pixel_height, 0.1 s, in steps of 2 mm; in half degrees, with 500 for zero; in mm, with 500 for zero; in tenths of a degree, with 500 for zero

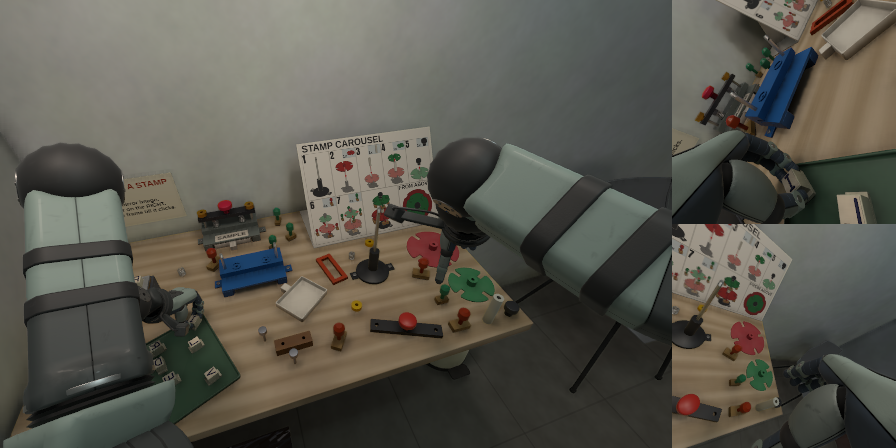R 188 374 371, 0 100 0, 55 0 83, 81, tips 13 -10 103, 18 89 104, 3 90 105, -11 90 102. L -324 627 426, 0 100 0, -18 0 -98, 16, tips 13 -25 104, 20 -53 105, 5 -54 105, -9 -34 54. Base. Camera 1474, 0 63 78, 100 0 0

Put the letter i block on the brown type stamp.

R449257550500500500500 L189312436500500500484t504467484i497520492m499517491r500500498 B500500500
